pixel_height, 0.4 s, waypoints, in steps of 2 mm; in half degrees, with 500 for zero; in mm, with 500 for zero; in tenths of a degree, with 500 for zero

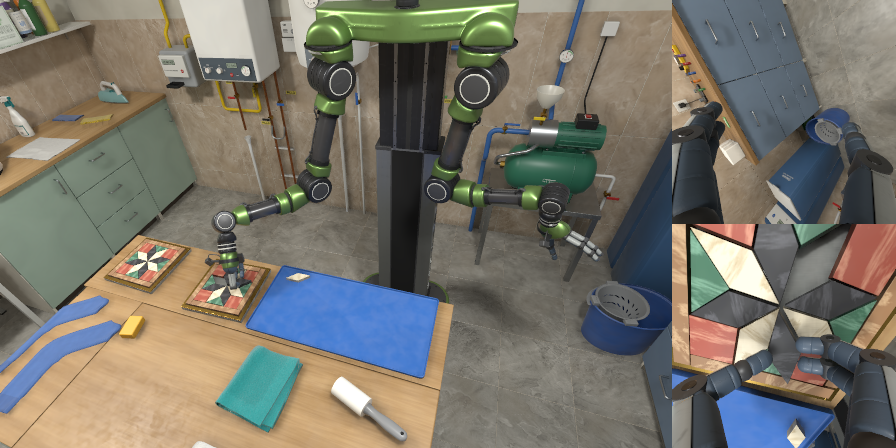R -436 989 879, 0 100 0, -10 0 99, 23, tips 0 -20 129, 12 20 131, -12 20 131. L 687 922 849, 59 71 -38, -39 66 64, 126, tips 0 75 145, 12 -74 147, -12 -74 147. Base. Camera 1874, -6 65 76, 100 9 0

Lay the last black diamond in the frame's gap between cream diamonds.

R238283438500501500485t500507497i500493497m500493497 L573254476 B500500500
